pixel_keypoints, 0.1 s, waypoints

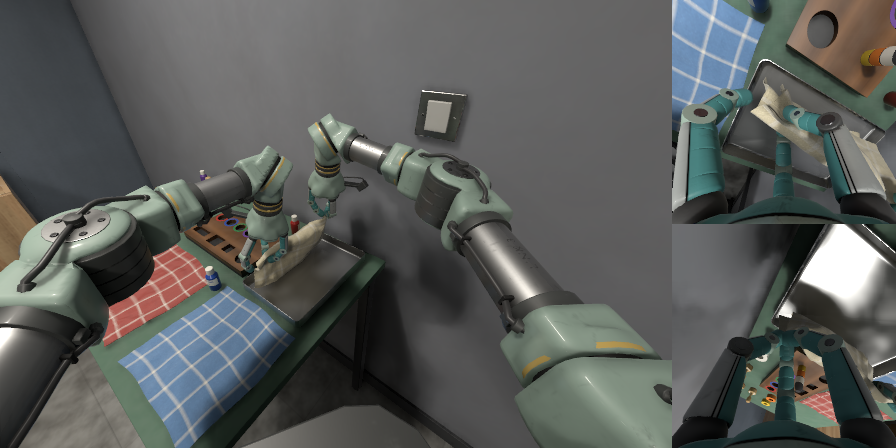R -29 -34 738, -6 63 77, -61 59 -53, 0, tips 0 -6 146, 6 1 141, -6 8 147. L -171 79 643, -19 75 63, -38 -65 66, 28, tips 0 7 146, 41 -24 147, -9 -6 147. Base. Head -19 35. Camera 533, 0 -82 -57

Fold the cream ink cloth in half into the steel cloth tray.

R496451515498490524489504505t500525482i479491484m530479472 L437506511434553501437567516t500497499i500500500m506504497 B500500500
